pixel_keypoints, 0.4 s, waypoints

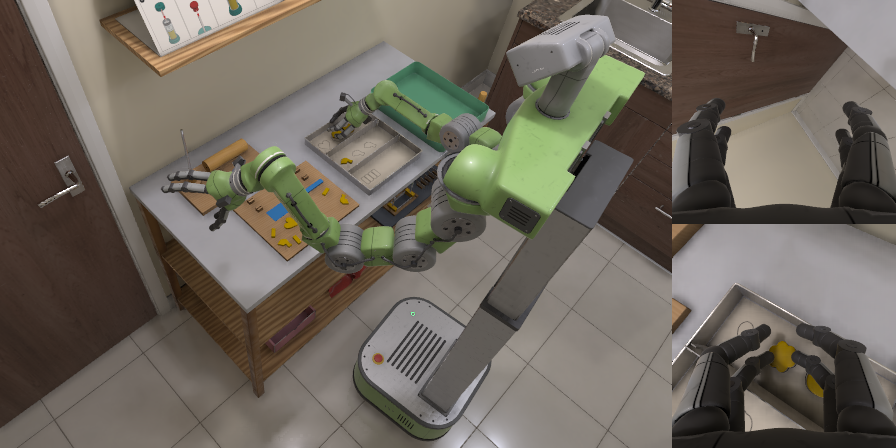R -3 -346 1849, -66 33 67, 21 -78 58, 27, tips 18 -22 146, 18 22 147, -18 16 147, -18 -20 148. L -332 -49 1204, -80 25 54, 57 58 58, 126, tips 18 74 147, 18 -74 147, -18 -74 147, -18 74 147. Base. Camera 2190, 8 -58 -81

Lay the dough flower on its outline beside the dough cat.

R521336506497364508500354504t500499500i500500500m500498499r500503499 L393446499380494499335438500 B500501500
